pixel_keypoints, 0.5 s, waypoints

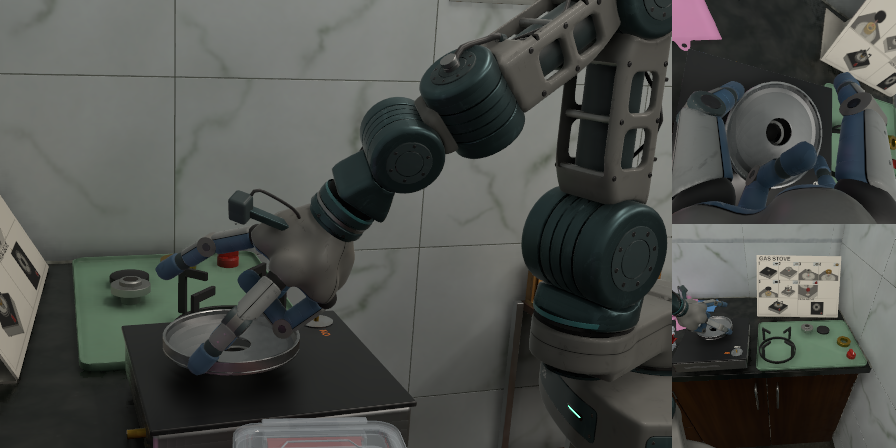R -103 108 906, -63 69 36, 27 -24 93, 136, tips 0 -79 159, 93 0 158, 0 76 159, 23 0 99. Base. Camera 453, 5 -97 -26

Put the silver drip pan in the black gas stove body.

R476544495377701503428629488t500502500i500500500m500497500r500500500 B500500500
